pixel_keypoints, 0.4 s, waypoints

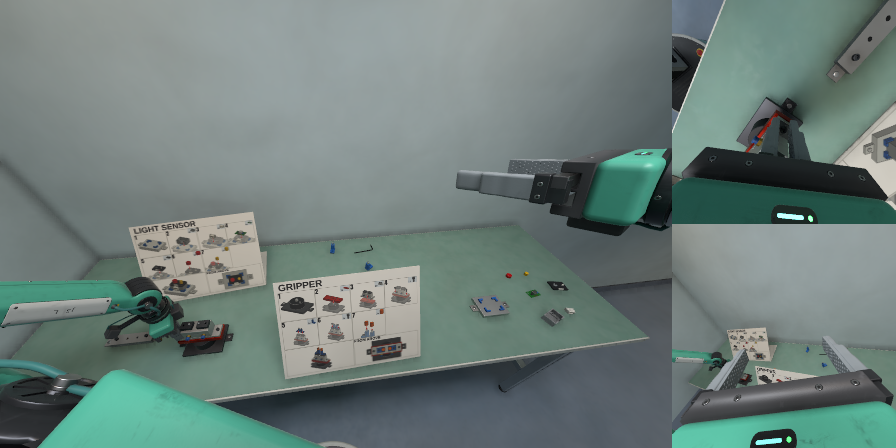R 201 -64 280, -51 -27 82, 86 -24 46, 110. L -486 337 691, 0 77 64, -54 -54 64, 14. Base. Head 15 40. Camera 1636, 0 -77 -64

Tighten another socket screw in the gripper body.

R820442499629435499683413499 L323629506345654500341664510 B500500500
